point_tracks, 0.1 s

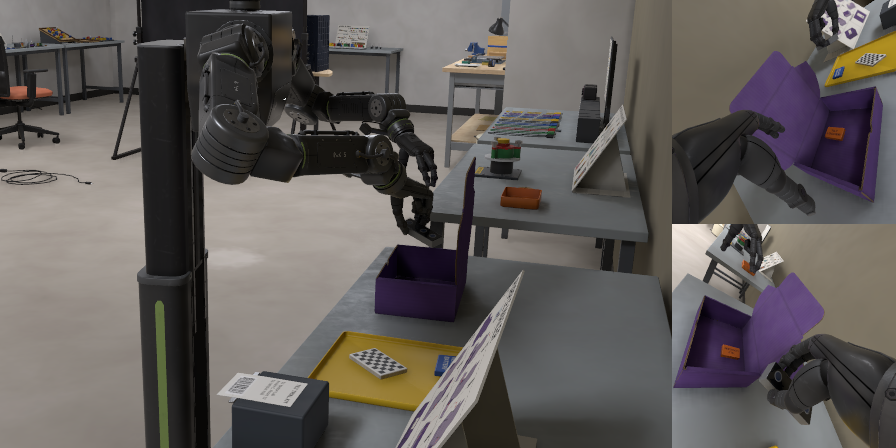R 145 3 1552, 14 91 39, 76 -35 55, 23, tips 13 22 104, 20 58 105, 6 57 105, -8 34 48, -18 34 44. L 184 -97 1885, 8 99 12, -59 -5 80, 81, tips 13 11 103, 20 -89 104, 5 -89 105, -8 -34 55, -18 -33 50. Base. Camera 1458, 2 -96 -27
0: (404.7, 165.2, 1.506)
1: (403.2, 228.5, 1.540)
2: (419.3, 220.6, 1.564)
3: (0.013, 0.022, 0.104)
4: (0.020, 0.058, 0.105)
5: (0.006, 0.057, 0.105)
6: (-0.008, 0.034, 0.048)
7: (-0.018, 0.034, 0.044)
10: (411.0, 128.7, 1.870)
11: (400.4, 180.7, 1.925)
12: (429.7, 181.2, 1.845)
13: (0.013, 0.011, 0.103)
14: (0.020, -0.089, 0.104)
15: (0.005, -0.089, 0.105)
16: (-0.008, -0.034, 0.055)
17: (-0.018, -0.033, 0.050)
base: (0.000, 0.000, 0.000)

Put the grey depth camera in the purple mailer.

0: (404.6, 164.2, 1.512)
1: (406.4, 225.9, 1.551)
2: (416.9, 220.7, 1.567)
3: (0.015, 0.039, 0.100)
4: (0.019, 0.050, 0.103)
5: (0.005, 0.049, 0.102)
6: (-0.008, 0.034, 0.049)
10: (410.9, 128.7, 1.871)
11: (400.3, 180.7, 1.926)
12: (429.6, 181.1, 1.845)
13: (0.013, 0.010, 0.103)
16: (-0.009, -0.034, 0.055)
17: (-0.018, -0.033, 0.051)
